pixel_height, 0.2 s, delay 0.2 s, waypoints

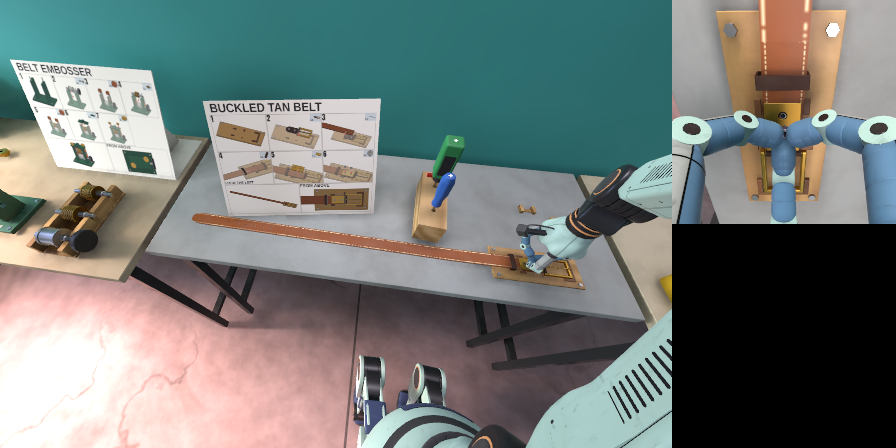R 482 569 263, 0 100 0, 62 0 78, 3, tips 0 -9 132, 9 6 132, -7 4 133. Base. Head 9 57. Camera 607, 0 84 54, 100 0 0

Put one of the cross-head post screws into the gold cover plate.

R528260031499500500497t500502499i497500499m504497496 B500500500
